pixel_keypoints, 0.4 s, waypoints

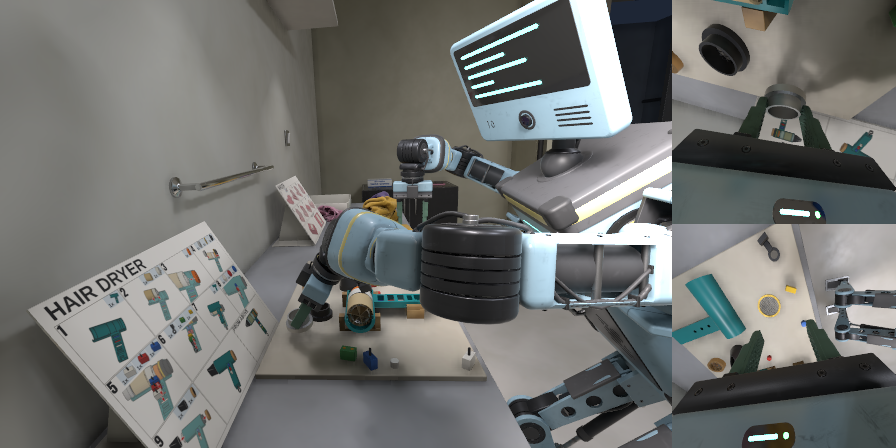R 231 -8 1021, 5 97 23, 98 0 -22, 60. L -75 194 728, -44 78 44, -21 39 -90, 46. Base. Camera 424, -5 -97 -23

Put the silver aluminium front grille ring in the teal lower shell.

R575436500 L495562450482634496477600473 B500500500
